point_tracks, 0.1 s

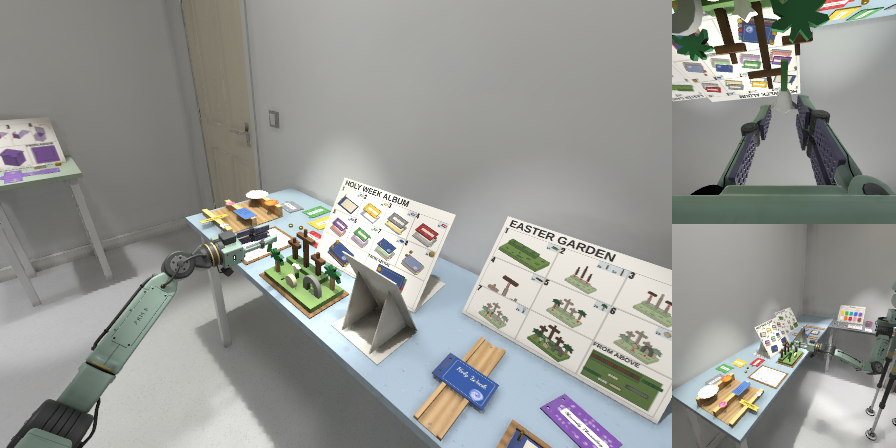R -199 34 914, 74 -28 60, -66 -47 59, 32. Base. Camera 1439, 2 -89 -46
0: (226.4, 248.4, 0.841)
1: (270.9, 239.2, 0.898)
2: (261.3, 230.3, 0.929)
base: (0.000, 0.000, 0.000)

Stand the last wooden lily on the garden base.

0: (225.7, 272.1, 0.854)
1: (265.6, 253.3, 0.913)
2: (261.8, 250.2, 0.926)
